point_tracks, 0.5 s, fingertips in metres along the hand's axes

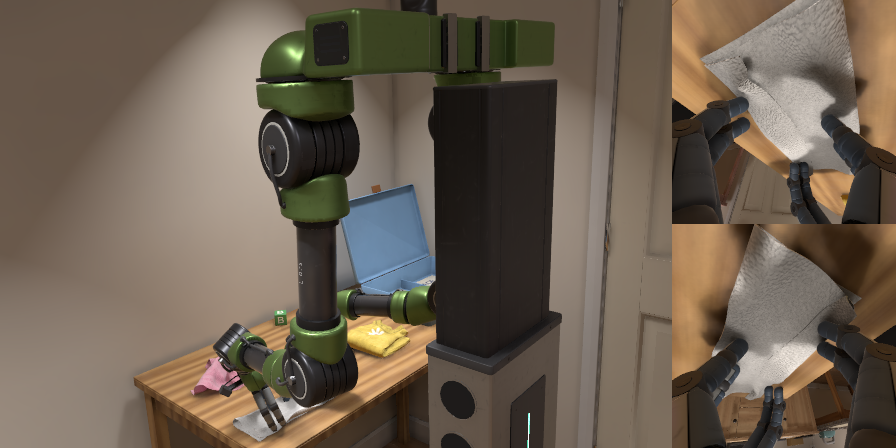R -80 429 1478, 5 99 -12, 97 -7 -22, 71, tips 0 -46 145, 12 42 146, -12 42 146. L -147 451 1402, 39 89 25, -26 -15 95, 73, tips 0 48 145, 12 -43 147, -12 -43 147. Base. Camera 782, -5 -97 -24
0: (301.1, 345.6, 1.492)
1: (285.7, 394.6, 1.487)
2: (320.6, 394.2, 1.468)
3 thumb: (0.000, -0.046, 0.145)
4 index: (0.012, 0.042, 0.146)
5 middle: (-0.012, 0.042, 0.146)
10: (251.3, 371.3, 1.373)
11: (270.0, 404.2, 1.447)
12: (276.1, 422.2, 1.358)
13 thumb: (0.000, 0.048, 0.145)
14 index: (0.012, -0.043, 0.147)
15 middle: (-0.012, -0.043, 0.147)
base: (0.000, 0.000, 0.000)

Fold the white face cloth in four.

0: (304.9, 347.2, 1.488)
1: (284.2, 395.4, 1.490)
2: (327.2, 396.9, 1.459)
3 thumb: (0.000, -0.059, 0.145)
4 index: (0.012, 0.053, 0.147)
5 middle: (-0.012, 0.050, 0.146)
10: (252.9, 374.2, 1.364)
11: (269.7, 404.8, 1.450)
12: (280.1, 426.6, 1.344)
13 thumb: (0.000, 0.059, 0.145)
14 index: (0.012, -0.050, 0.147)
15 middle: (-0.012, -0.051, 0.147)
